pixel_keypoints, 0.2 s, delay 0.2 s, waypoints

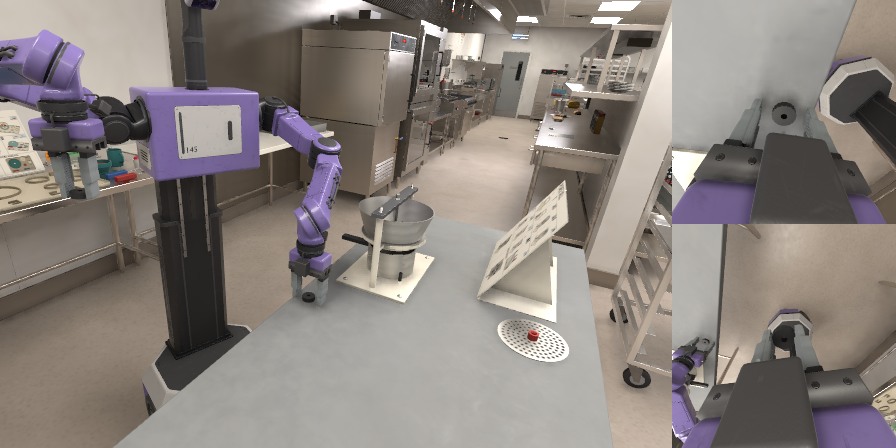R -453 -60 690, -6 92 38, -100 -4 -7, 31. L -69 180 986, -6 92 38, -88 -23 42, 60. Base. Camera 567, 6 -92 -38

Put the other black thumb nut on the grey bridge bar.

R231345501257449500234447502 L474542501465601492480609508 B500500500
